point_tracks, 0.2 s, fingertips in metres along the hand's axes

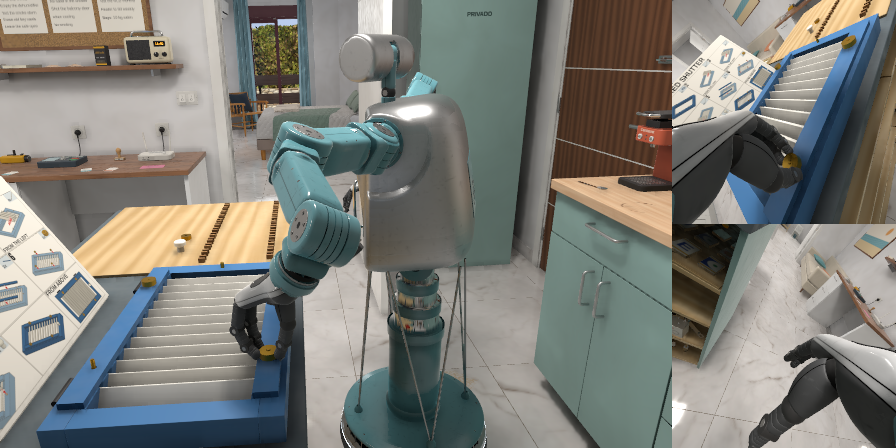R 97 -57 1808, 10 95 31, -96 0 29, 96, tips 15 -12 123, 21 106 124, 4 106 125. L -98 179 684, 2 94 33, 90 12 -41, 18, tips 17 -30 125, 21 -66 126, 4 -61 125. Base. Camera 1340, -2 -94 -33
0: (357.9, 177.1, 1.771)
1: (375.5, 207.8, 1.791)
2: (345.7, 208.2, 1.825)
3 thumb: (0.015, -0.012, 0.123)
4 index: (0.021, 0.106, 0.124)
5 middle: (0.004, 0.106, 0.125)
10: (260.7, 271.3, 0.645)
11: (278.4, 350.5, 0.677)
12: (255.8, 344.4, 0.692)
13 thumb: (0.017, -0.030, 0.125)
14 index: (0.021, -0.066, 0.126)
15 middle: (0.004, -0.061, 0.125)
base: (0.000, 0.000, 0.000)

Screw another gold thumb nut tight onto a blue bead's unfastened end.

0: (357.8, 177.2, 1.771)
1: (375.5, 207.9, 1.791)
2: (345.7, 208.3, 1.825)
10: (261.4, 270.9, 0.646)
11: (279.1, 350.6, 0.676)
12: (256.4, 343.3, 0.695)
13 thumb: (0.016, -0.029, 0.124)
14 index: (0.021, -0.066, 0.125)
15 middle: (0.004, -0.063, 0.125)
